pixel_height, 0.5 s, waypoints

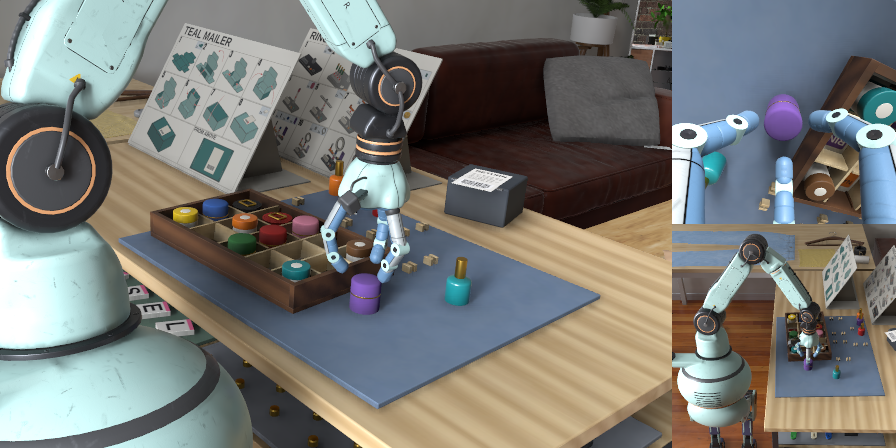R 72 441 1010, -1 100 1, -60 -1 80, 52, tips 0 -34 146, 30 17 147, -30 17 146. Base. Camera 518, 2 36 93, 100 -6 0

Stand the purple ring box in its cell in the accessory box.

R366272062500501499486t500510500i496498500m508495500 B500500500
